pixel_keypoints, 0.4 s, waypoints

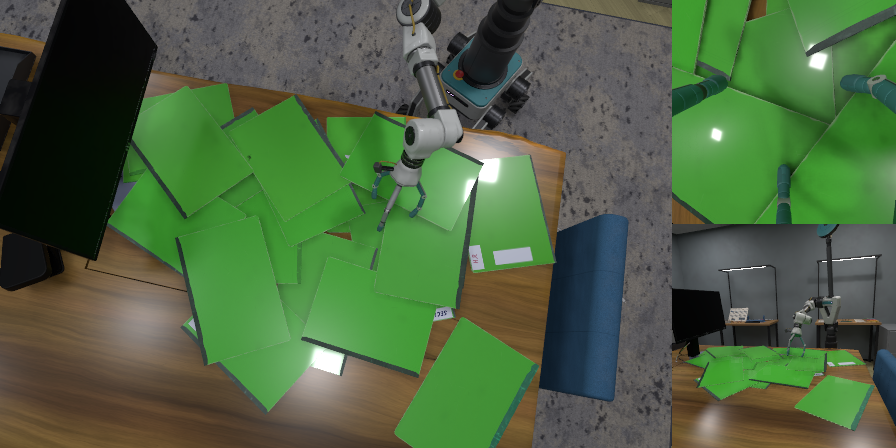R 152 -33 1431, -20 63 75, 42 -63 65, 125, tips 0 -69 200, 60 34 200, -60 34 200. Base. Camera 1418, 1 -25 -97

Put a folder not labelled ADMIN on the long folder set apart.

R571416510549484508567438511t500500500i500501500m500500500 B500500500
